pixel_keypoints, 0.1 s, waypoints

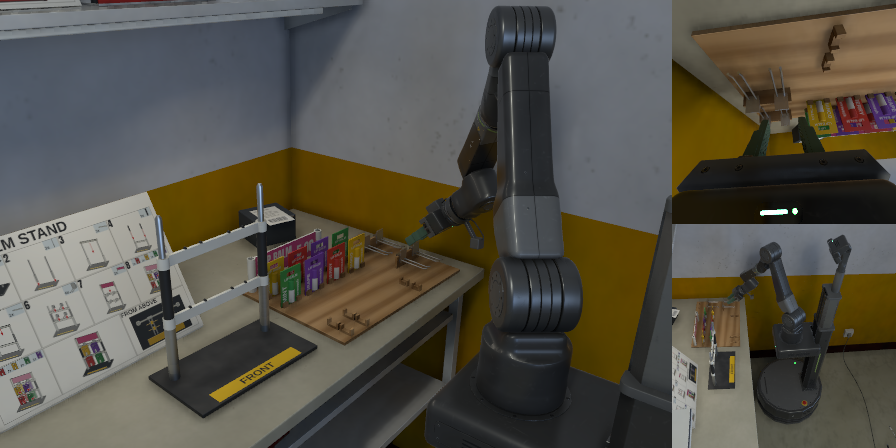R 194 31 1511, -56 45 70, -67 26 -70, 40. Base. Camera 708, 1 -92 -38

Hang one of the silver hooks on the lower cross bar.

R615486503588515502573525502 B500500500
